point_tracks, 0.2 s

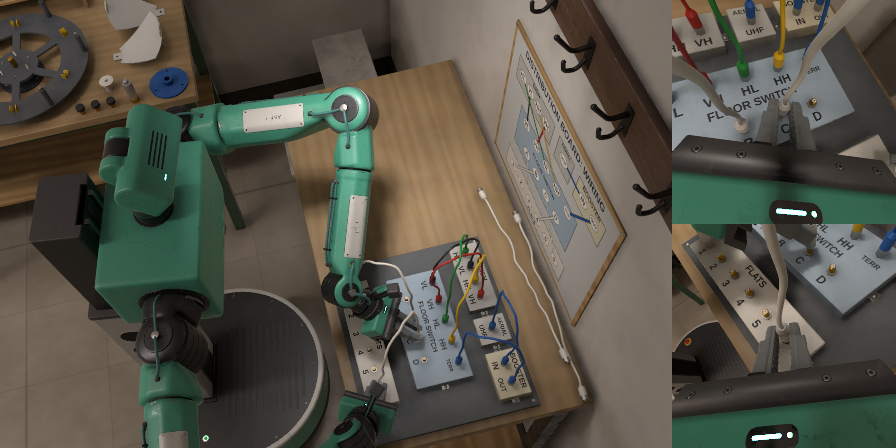R 90 351 1504, 28 -31 91, 95 22 -22, 13. L 173 239 1552, 77 49 40, -30 84 -45, 13. Base. Camera 1542, -9 -49 -87
0: (363.6, 418.3, 1.394)
1: (369.6, 384.9, 1.507)
2: (384.5, 389.1, 1.500)
10: (372.6, 307.1, 1.504)
11: (411.5, 337.8, 1.545)
12: (415.2, 324.1, 1.560)
base: (0.000, 0.000, 0.000)

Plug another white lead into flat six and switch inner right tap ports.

0: (363.4, 419.0, 1.400)
1: (372.3, 386.6, 1.511)
2: (381.3, 389.1, 1.507)
10: (372.7, 308.2, 1.510)
11: (412.2, 336.0, 1.554)
12: (414.5, 327.8, 1.563)
